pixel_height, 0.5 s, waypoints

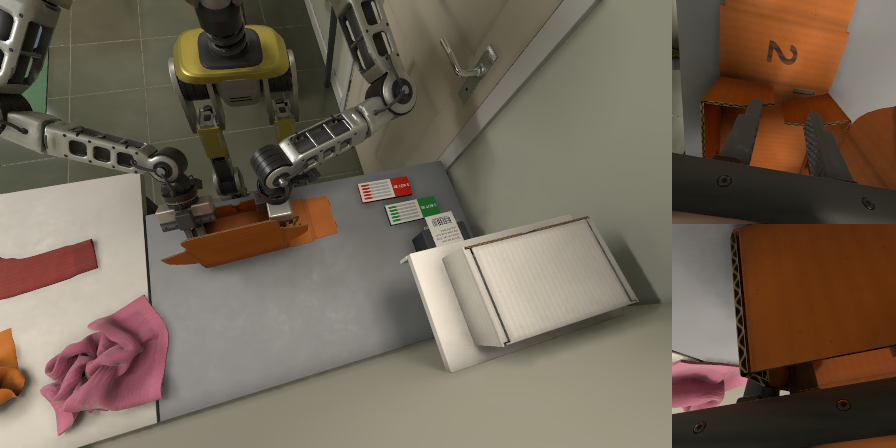R -242 725 190, 19 74 -64, 96 0 28, 9. L -61 687 262, 1 100 -9, 26 -9 -96, 39. Base. Camera 757, 10 93 34, 99 -11 0

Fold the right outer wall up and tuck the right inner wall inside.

R204251010500501501498 L280217051504500499502 B500500500
